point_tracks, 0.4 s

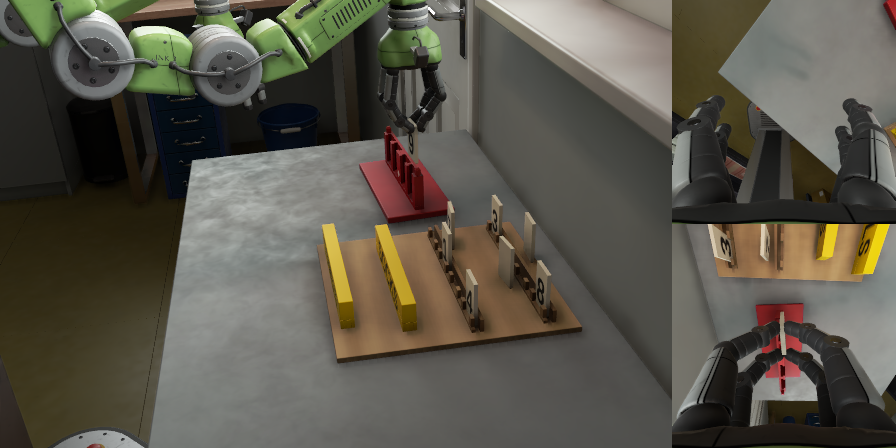R 118 -162 1178, 8 88 46, -98 14 -11, 1, tips 19 -10 146, 18 7 146, -18 7 146, -18 -8 146. L -203 -238 1373, 7 88 47, 78 24 -58, 126, tips 18 74 147, 18 -74 147, -18 -74 147, -18 74 147. Base. Camera 1389, -8 -88 -47
0: (407.7, 44.1, 1.123)
1: (416.5, 119.0, 1.179)
2: (403.7, 120.7, 1.177)
3: (0.019, -0.010, 0.146)
4: (0.018, 0.007, 0.146)
5: (-0.018, 0.007, 0.146)
6: (-0.018, -0.008, 0.146)
10: (214.6, 27.6, 1.317)
11: (252.9, 98.9, 1.331)
12: (197.5, 87.7, 1.415)
13: (0.018, 0.074, 0.147)
14: (0.018, -0.074, 0.147)
15: (-0.018, -0.074, 0.147)
16: (-0.018, 0.074, 0.147)
base: (0.000, 0.000, 0.000)

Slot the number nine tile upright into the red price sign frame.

0: (400.4, 39.8, 1.195)
1: (408.4, 110.5, 1.253)
2: (396.8, 112.0, 1.250)
3: (0.019, -0.001, 0.142)
4: (0.018, -0.007, 0.140)
5: (-0.018, -0.007, 0.140)
6: (-0.018, 0.006, 0.140)
10: (214.6, 27.6, 1.317)
11: (253.0, 98.9, 1.331)
12: (197.6, 87.8, 1.415)
